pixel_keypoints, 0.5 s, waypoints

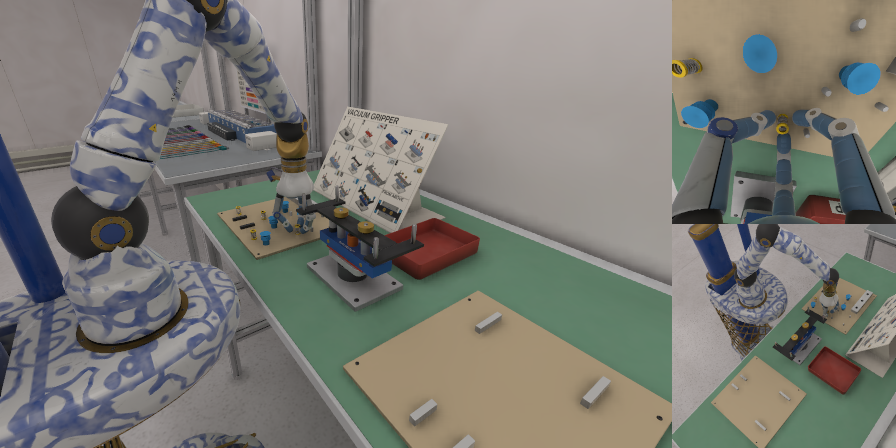R -98 5 877, 1 90 43, 95 -15 29, 24, tips 0 -20 146, 17 10 146, -17 10 146. Base. Camera 1269, -1 -90 -44

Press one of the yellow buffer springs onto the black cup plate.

R458435500456503503466500498t500508500i493496500m507495500 B500500500
